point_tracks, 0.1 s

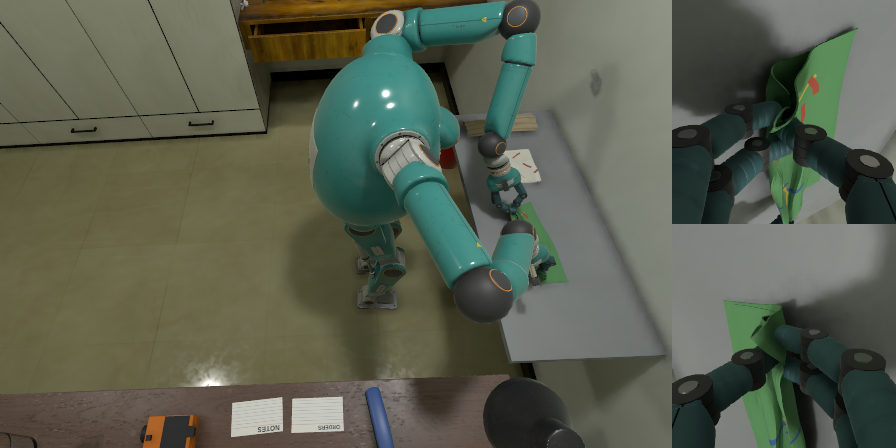R 544 127 1028, 55 43 71, -83 32 45, 0, tips 0 -10 146, 12 1 146, -12 1 147. L 532 -51 1140, 49 68 54, 86 -29 -42, 0, tips 0 3 145, 12 -9 146, -12 1 145. Base. Camera 1840, -5 -53 -85
0: (526.8, 253.0, 0.942)
1: (539.3, 268.7, 1.023)
2: (531.4, 270.6, 1.032)
3: (0.000, -0.010, 0.146)
4: (0.012, 0.001, 0.146)
5: (-0.012, 0.001, 0.147)
10: (501.6, 176.3, 1.075)
11: (515.1, 205.2, 1.136)
12: (508.1, 207.2, 1.144)
13: (0.000, 0.003, 0.145)
14: (0.012, -0.009, 0.146)
15: (-0.012, 0.001, 0.145)
base: (0.000, 0.000, 0.000)

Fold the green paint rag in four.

0: (522.9, 254.0, 0.947)
1: (536.5, 269.4, 1.027)
2: (528.7, 271.4, 1.036)
3: (0.000, 0.013, 0.133)
4: (0.012, -0.015, 0.137)
5: (-0.012, -0.017, 0.137)
10: (498.1, 177.4, 1.079)
11: (512.8, 205.8, 1.138)
12: (505.8, 207.9, 1.147)
13: (0.000, -0.004, 0.141)
14: (0.012, -0.004, 0.144)
15: (-0.012, 0.005, 0.143)
